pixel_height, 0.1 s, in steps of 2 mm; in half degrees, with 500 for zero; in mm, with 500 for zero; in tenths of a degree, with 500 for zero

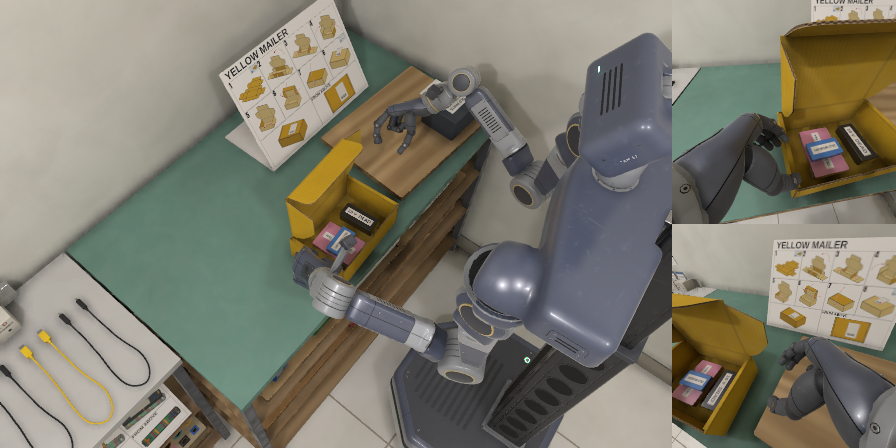R 135 1122 940, -31 79 -54, -82 7 57, 49, tips 15 15 124, 24 79 125, 7 79 125, -10 41 66, -22 39 60. L -27 1166 627, 34 82 47, 86 -6 -51, 50, tips 16 -14 125, 22 -78 125, 4 -79 125, -12 -80 122, -27 -82 109. Base. Camera 2039, 0 85 53, 100 0 0

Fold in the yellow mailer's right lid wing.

R372133460496490504500t500500500i500499500m500500500r500500500l500500500 L325262432498501498501t499499500i499498501m500500500r500500500l500500500 B500500500
